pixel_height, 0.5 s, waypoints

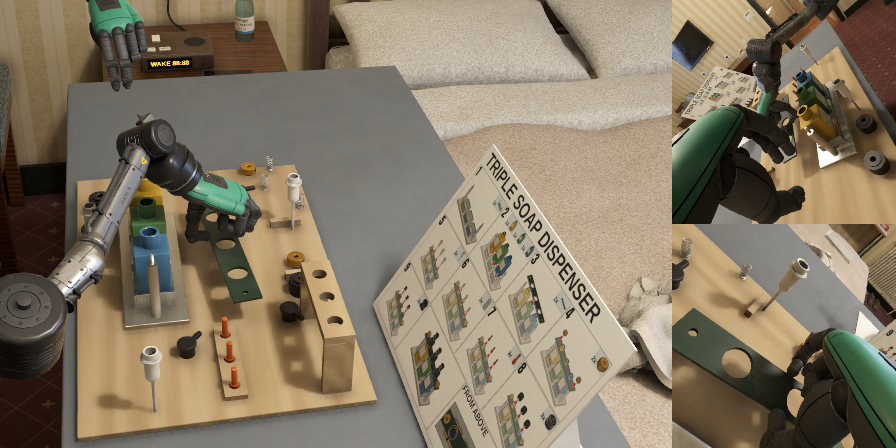R -134 850 1188, 1 100 0, 94 -1 34, 23, tips 18 21 107, 17 72 108, 6 45 63, -10 43 56, -22 42 51. L -322 700 1414, 18 96 -23, -36 28 89, 31, tips 15 -23 124, 24 -70 125, 6 -70 125, -10 -40 66, -22 -39 59. Base. Camera 902, 2 56 82, 100 -4 0

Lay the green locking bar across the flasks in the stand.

R173187142500509501485t501515495i502486495m500500501r500500500l501500500 L117078202500500500501t500500500i500500500m500500500r500500500l500500500 B500500500
